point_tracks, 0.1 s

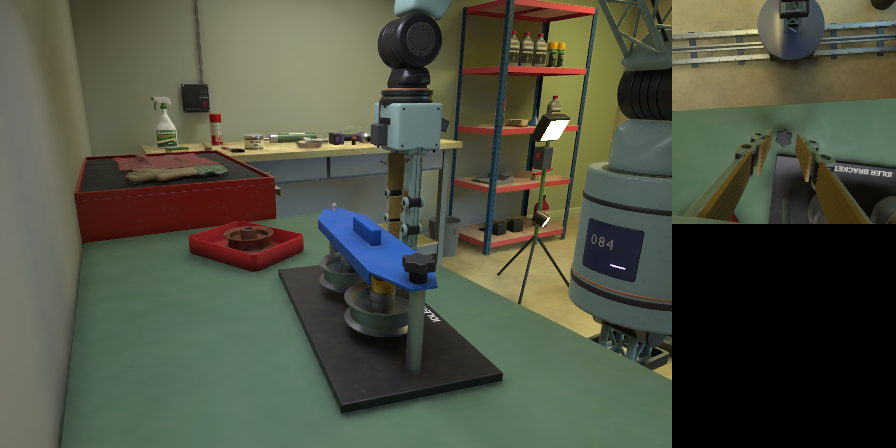R 124 19 847, 0 96 27, 27 26 -93, 47. Camera 314, 0 -96 -28
0: (403.0, 170.1, 0.814)
1: (393.8, 228.2, 0.878)
2: (408.1, 238.3, 0.816)

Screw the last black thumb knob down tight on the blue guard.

0: (402.6, 175.2, 0.816)
1: (393.3, 232.8, 0.880)
2: (407.6, 243.2, 0.818)
